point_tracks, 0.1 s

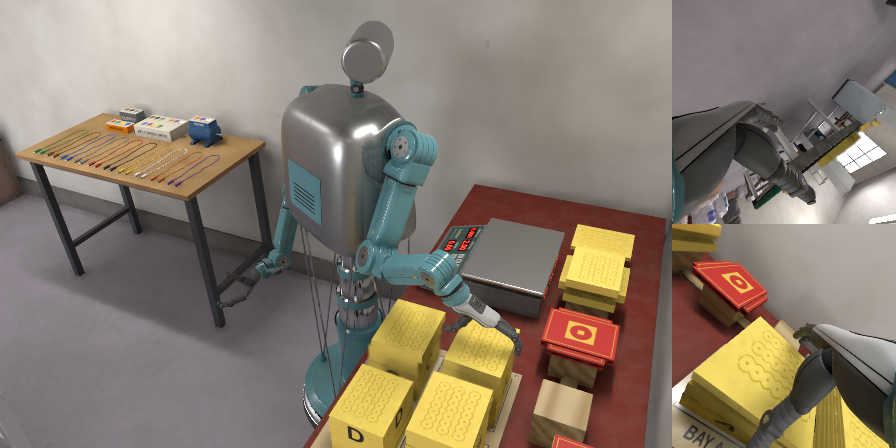R 339 277 1307, 9 84 53, 88 19 -44, 96, tips 15 -36 106, 22 130 107, 4 131 108. L -376 225 1902, -80 -2 -60, 26 -91 -32, 96, tips 15 12 123, 21 -106 124, 4 -106 125. Base. Camera 1933, -7 -84 -54
0: (483.1, 302.1, 1.243)
1: (456.2, 334.7, 1.333)
2: (505.4, 348.8, 1.281)
3: (0.015, -0.036, 0.106)
4: (0.022, 0.130, 0.107)
5: (0.004, 0.131, 0.108)
10: (255.8, 287.4, 1.973)
11: (227.8, 274.1, 1.883)
12: (221.2, 303.9, 1.920)
13: (0.015, 0.012, 0.123)
14: (0.021, -0.106, 0.124)
15: (0.004, -0.106, 0.125)
base: (0.000, 0.000, 0.000)

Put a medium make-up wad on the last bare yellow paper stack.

0: (486.6, 289.7, 1.243)
1: (459.5, 323.1, 1.333)
2: (508.9, 336.7, 1.281)
4: (0.021, 0.130, 0.107)
